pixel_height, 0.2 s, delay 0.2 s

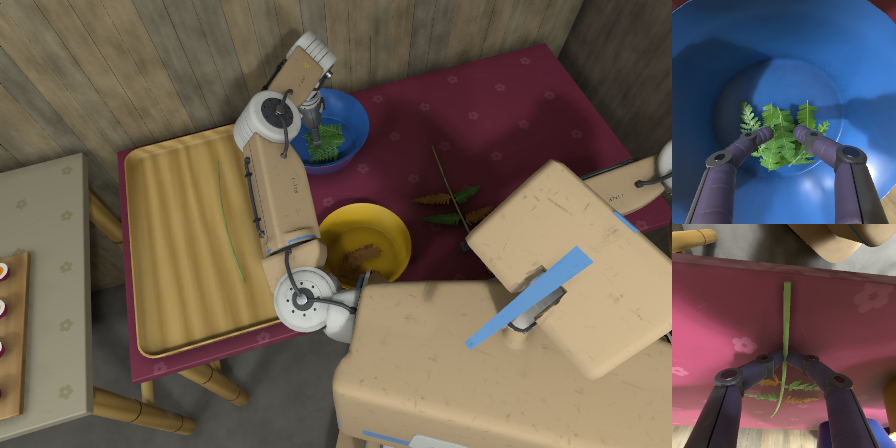R 259 932 458, -14 91 39, -95 0 -33, 0, tips 0 -7 146, 0 9 146. L -107 902 752, 0 99 12, -25 -12 96, 21, tips 0 19 146, 0 -19 147. Base. Camera 949, -5 88 48, 100 6 0

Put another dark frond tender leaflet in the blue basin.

R474240017500500500499t500507497i500489495 L319130077500500500509t500503500i500495500 B500500500
